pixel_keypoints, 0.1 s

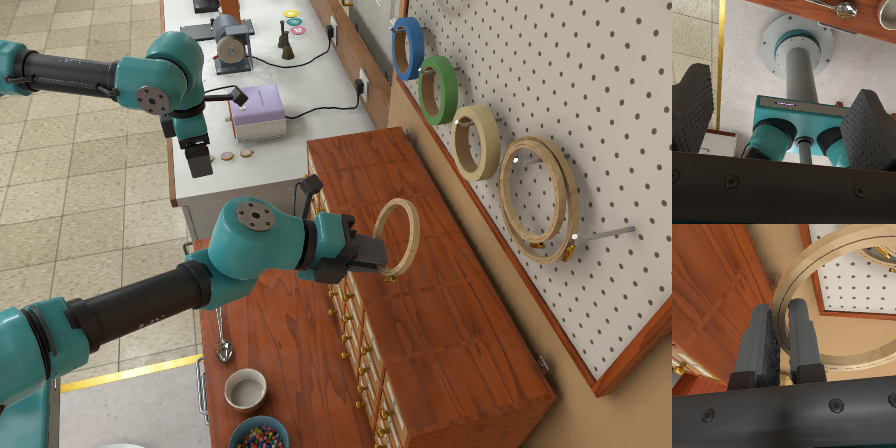R 54 46 727, 90 16 40, 41 -61 -68, 11. L -266 -136 967, 0 68 73, 33 69 -64, 94. Camera 1072, 1 -68 -73

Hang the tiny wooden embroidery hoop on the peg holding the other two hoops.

R485515462564529453568515463 L348313500
